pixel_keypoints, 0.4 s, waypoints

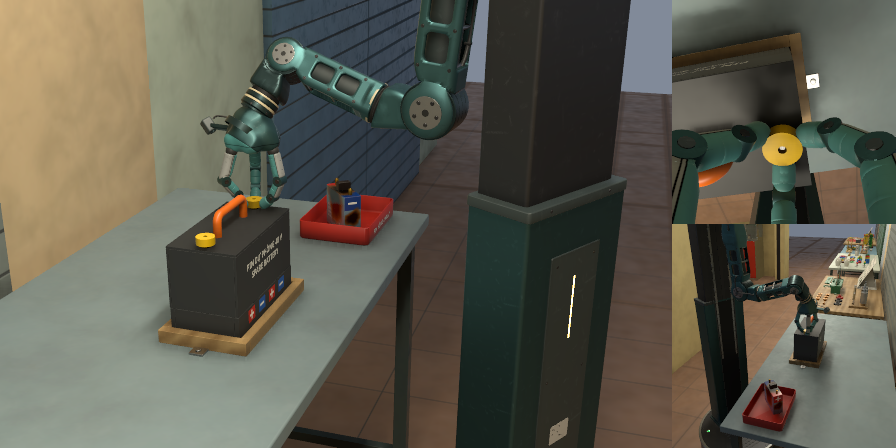R -140 -42 1539, 0 94 34, 85 -18 49, 23, tips 0 -21 151, 17 10 150, -16 9 150. Base. Camera 1450, 0 -94 -35

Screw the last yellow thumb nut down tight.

R417360499411461507426462492t500521488i473485481m525485482 B500500500
